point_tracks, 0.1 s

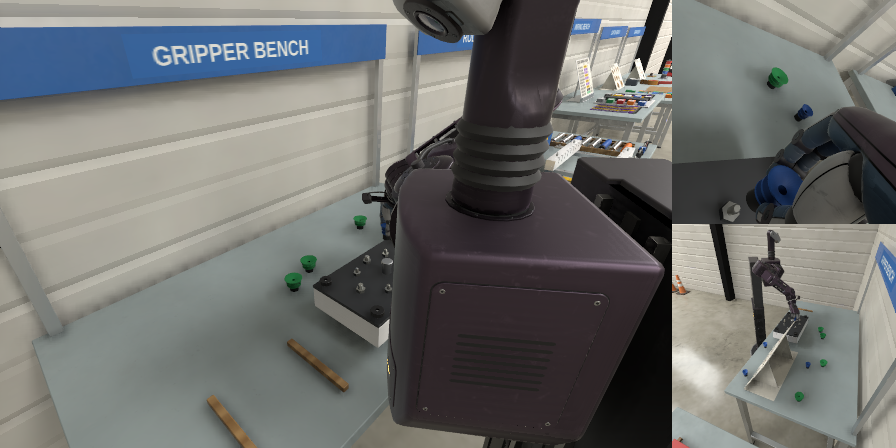R 132 14 920, 2 88 47, -2 -47 88, 15, tips 12 24 104, 19 52 105, 5 52 105, -9 36 47, -18 35 43. Base. Camera 635, -3 -88 -47
0: (388.3, 185.1, 0.863)
1: (387.2, 231.8, 0.904)
2: (385.2, 225.2, 0.935)
3: (0.012, 0.024, 0.104)
4: (0.019, 0.052, 0.105)
5: (0.005, 0.052, 0.105)
6: (-0.009, 0.036, 0.047)
7: (-0.018, 0.035, 0.043)
base: (0.000, 0.000, 0.000)

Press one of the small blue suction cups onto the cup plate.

0: (387.4, 194.3, 0.876)
1: (385.9, 238.5, 0.923)
2: (384.7, 234.5, 0.941)
3: (0.014, 0.040, 0.099)
4: (0.018, 0.045, 0.102)
5: (0.005, 0.045, 0.101)
7: (-0.018, 0.035, 0.042)
